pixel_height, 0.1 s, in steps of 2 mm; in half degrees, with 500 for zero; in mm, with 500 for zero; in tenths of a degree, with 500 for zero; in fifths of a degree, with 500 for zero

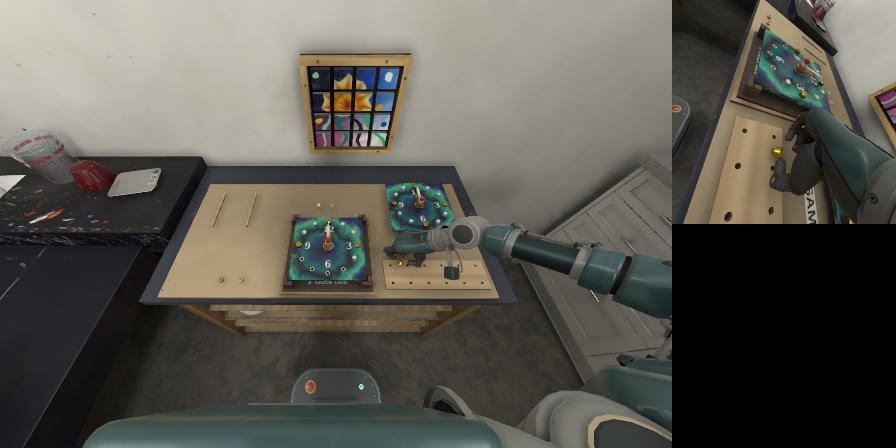R 194 612 306, 0 100 1, -93 0 37, 19, tips 17 23 106, 17 70 108, 6 44 74, -10 40 66, -21 39 59. Base. Head 0 54. Camera 1453, 0 81 59, 100 0 0

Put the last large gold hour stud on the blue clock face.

R400261418500494500496t500501500i500498499m500500500r500500500l500500500 B500500500
